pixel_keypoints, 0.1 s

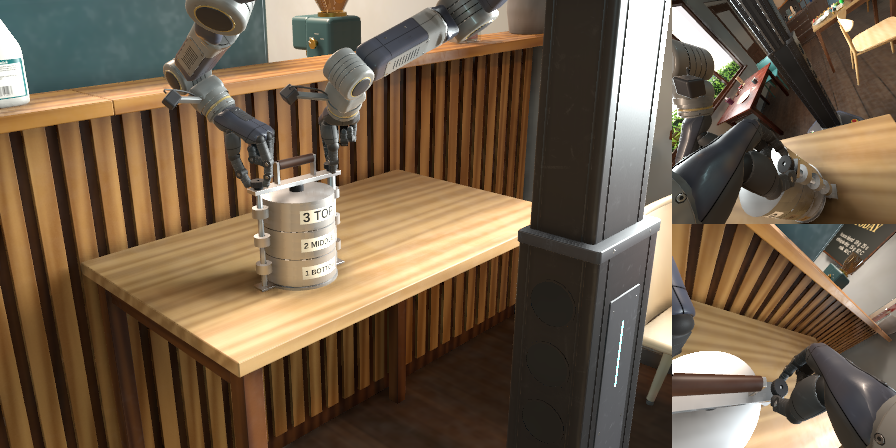R -9 -122 1398, 1 89 46, -16 -45 88, 13, tips 15 27 124, 16 65 126, 7 45 62, -10 43 56, -22 42 50. L -146 -80 1291, 14 95 27, -91 1 42, 12, tips 15 -29 124, 15 -66 125, 7 -45 63, -10 -43 56, -22 -41 51. Base. Camera 579, -2 -94 -34

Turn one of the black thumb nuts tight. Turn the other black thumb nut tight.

R494320500496412499493401502t500499500i500503500m500500500r500499500l500500500 L408337500411434501428433499t500503500i500498500m500500501r500500500l501500500 B500500500
